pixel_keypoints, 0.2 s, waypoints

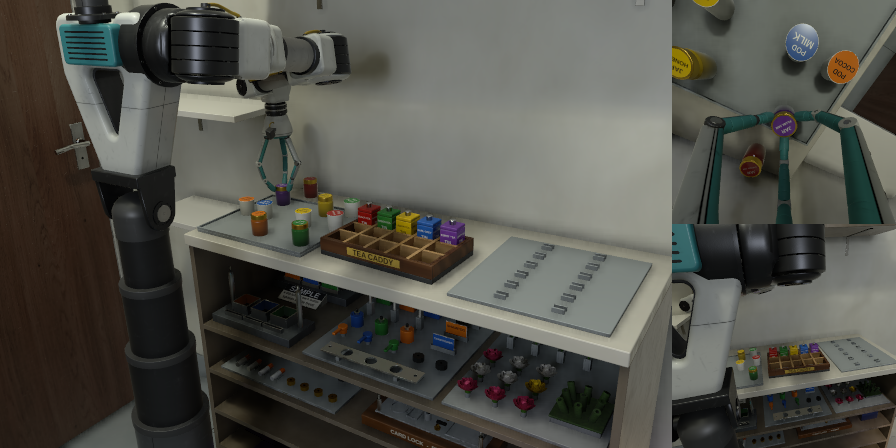R -150 -105 1816, 5 93 35, -78 -18 59, 34, tips 0 -23 199, 21 12 199, -21 12 199. Base. Camera 604, -4 -93 -36

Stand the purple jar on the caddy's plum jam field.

R442378500451442502441438497t500512497i484491495m516490495 B500500500
